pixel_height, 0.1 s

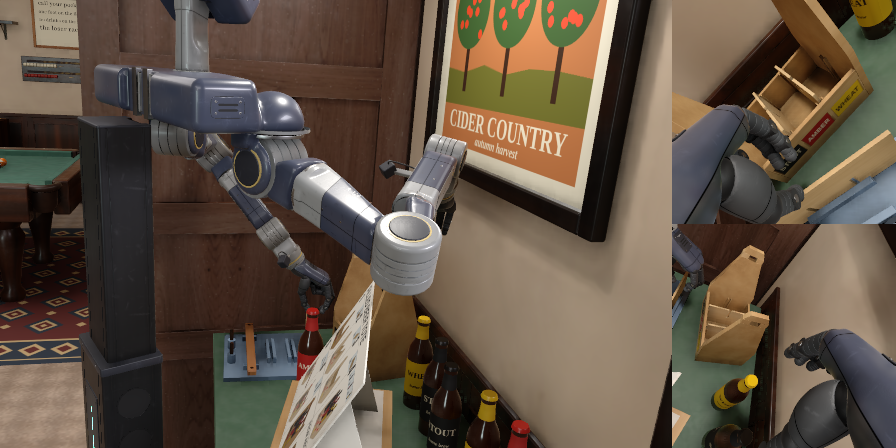R 204 355 1152, 0 100 0, 13 0 99, 96, tips 15 -12 123, 21 106 124, 4 106 125, -13 107 122, -28 104 102. L -18 642 1458, 3 100 4, -100 3 -9, 23, tips 15 -28 124, 24 -66 125, 6 -66 125, -10 -41 66, -21 -39 59. Base. Camera 788, 2 27 96, 100 -6 0

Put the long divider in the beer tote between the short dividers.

R423245433 L312309140496492503501t500500500i500500500m500500500r500500500l500500500 B500500500
